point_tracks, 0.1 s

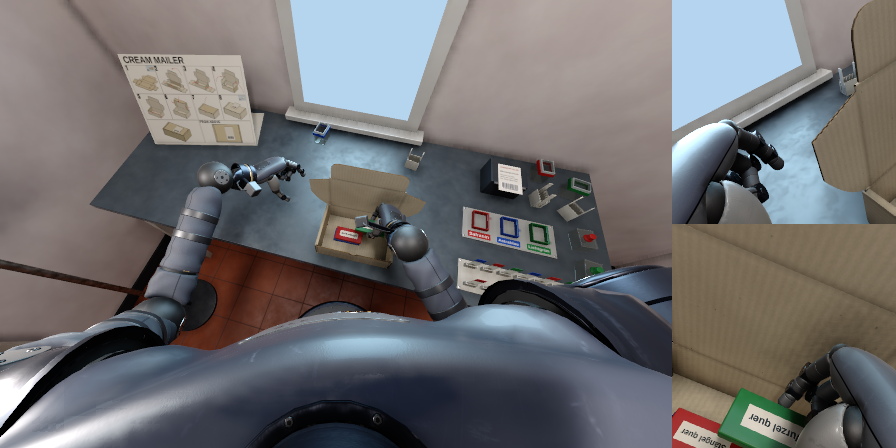R 106 4 688, -29 31 90, 28 -88 39, 26, tips 15 18 124, 15 72 125, 6 45 64, -10 43 57, -22 41 52. L -123 -114 691, 44 37 82, -50 86 -12, 48, tips 15 -4 124, 15 -90 125, 6 -44 74, -10 -40 66, -21 -39 59. Base. Camera 1497, 0 -43 -90
0: (392.1, 209.5, 0.579)
1: (369.4, 231.4, 0.679)
2: (372.8, 217.7, 0.697)
3: (0.015, 0.018, 0.124)
4: (0.015, 0.072, 0.125)
5: (0.006, 0.045, 0.064)
6: (-0.010, 0.043, 0.057)
7: (-0.022, 0.041, 0.052)
10: (265.9, 160.3, 0.593)
11: (287.5, 194.1, 0.687)
12: (299.5, 174.9, 0.696)
13: (0.015, -0.004, 0.124)
14: (0.015, -0.090, 0.125)
15: (0.006, -0.044, 0.074)
16: (-0.010, -0.040, 0.066)
17: (-0.021, -0.039, 0.059)
base: (0.000, 0.000, 0.000)

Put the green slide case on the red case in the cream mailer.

0: (372.9, 209.4, 0.597)
1: (354.4, 229.0, 0.699)
2: (356.4, 220.0, 0.711)
3: (0.015, 0.026, 0.123)
4: (0.015, 0.065, 0.125)
5: (0.006, 0.044, 0.063)
7: (-0.021, 0.041, 0.051)
10: (265.9, 160.3, 0.594)
11: (287.4, 194.1, 0.687)
12: (299.5, 174.8, 0.696)
17: (-0.022, -0.040, 0.059)
